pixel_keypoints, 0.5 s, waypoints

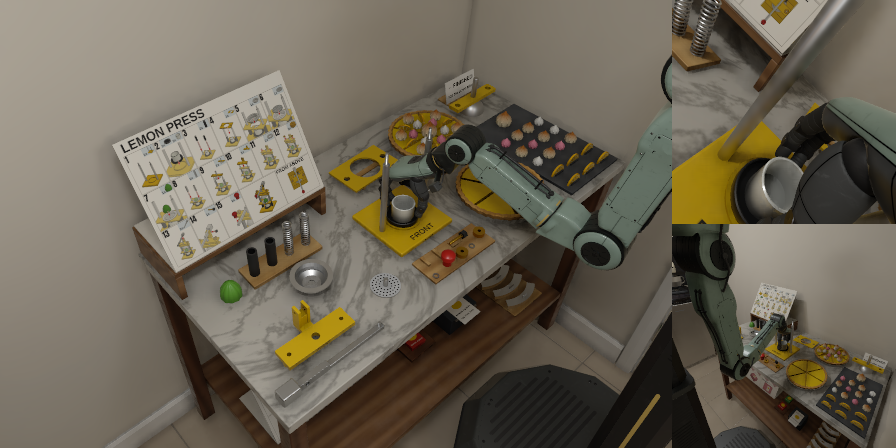R 168 -48 1531, 1 70 71, -81 -41 42, 66, tips 19 14 149, 31 98 150, 8 98 150, -13 49 77. Base. Camera 1116, -1 -70 -71

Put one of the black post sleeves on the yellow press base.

R571408492581473494554454492t500501500i500499500m500500500r500499501 B500500501
